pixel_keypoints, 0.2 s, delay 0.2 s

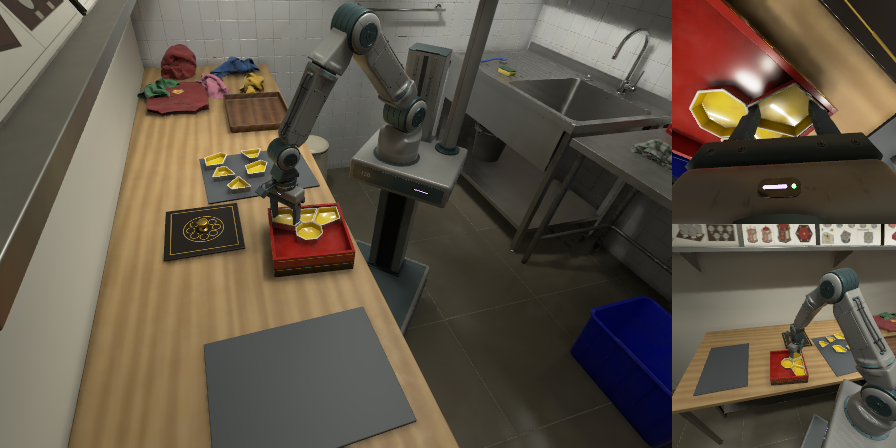R -154 -18 1148, -7 76 65, -84 -39 37, 69. Base. Camera 802, 6 -76 -64

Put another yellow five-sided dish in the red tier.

R448445504462503502437484505
